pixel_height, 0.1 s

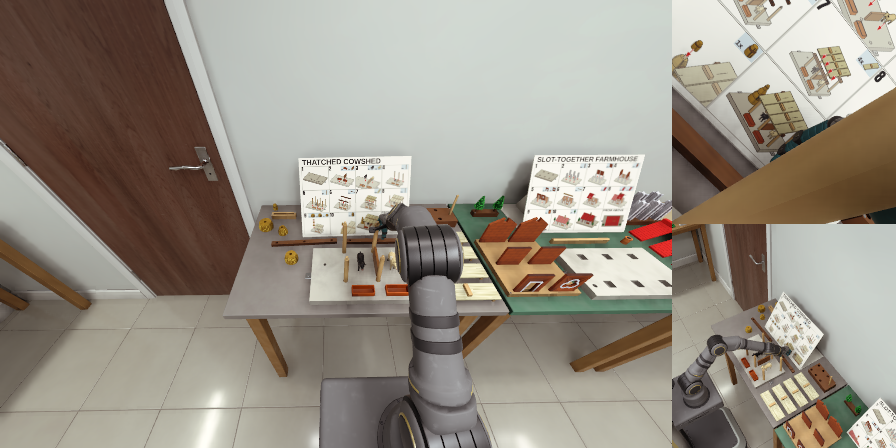R 173 611 615, 0 100 6, -2 -6 100, 28, tips 13 19 105, 20 60 106, 5 60 106. Base. Camera 662, 0 68 74, 100 0 0

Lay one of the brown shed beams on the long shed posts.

R380238017500500500495t500502500i500496499m500497500 B500500500
